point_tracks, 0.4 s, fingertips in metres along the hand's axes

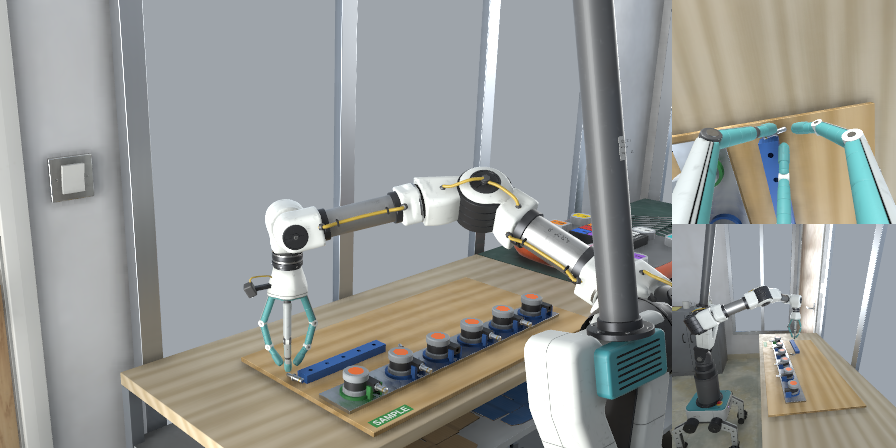R -95 276 1536, -1 96 28, -4 -28 96, 23, tips 0 -17 200, 16 9 200, -15 9 200. Base. Camera 742, 1 -96 -28
0: (286.8, 304.9, 1.503)
1: (287.0, 365.7, 1.516)
2: (287.4, 356.1, 1.557)
3 thumb: (0.000, -0.017, 0.200)
4 index: (0.016, 0.009, 0.200)
5 middle: (-0.015, 0.009, 0.200)
base: (0.000, 0.000, 0.000)

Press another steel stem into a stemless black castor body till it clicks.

0: (286.8, 317.2, 1.510)
1: (287.4, 376.2, 1.529)
2: (287.6, 368.8, 1.559)
3 thumb: (0.000, -0.012, 0.200)
4 index: (0.011, 0.006, 0.200)
5 middle: (-0.010, 0.006, 0.200)
